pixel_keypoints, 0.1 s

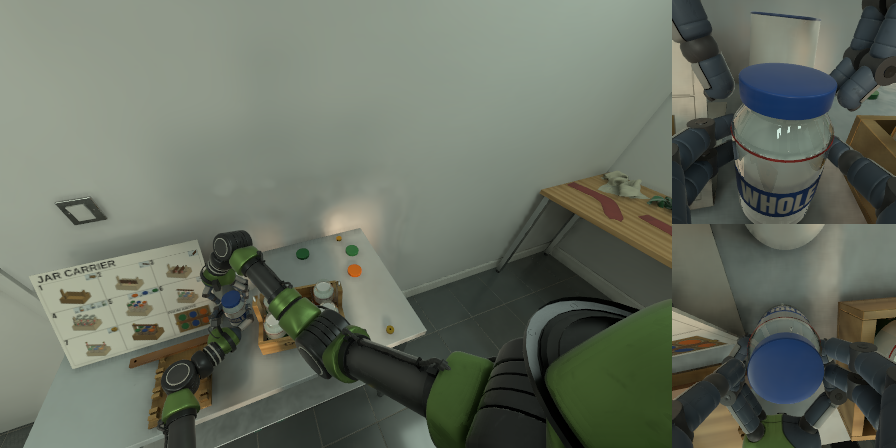R -336 235 782, 2 76 65, 98 -16 15, 63, tips 0 -40 146, 12 40 147, -12 39 147. L -332 279 810, -8 -48 87, 100 -5 6, 63, tips 0 38 144, 12 -42 147, -12 -42 147. Base. Head -20 41. Camera 808, 0 -76 -66

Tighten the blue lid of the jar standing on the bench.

R381572496382611497406604495t500508500i500492500m500492500 L388673500410623500389626501t500465489i500532493m500531493 B500500500
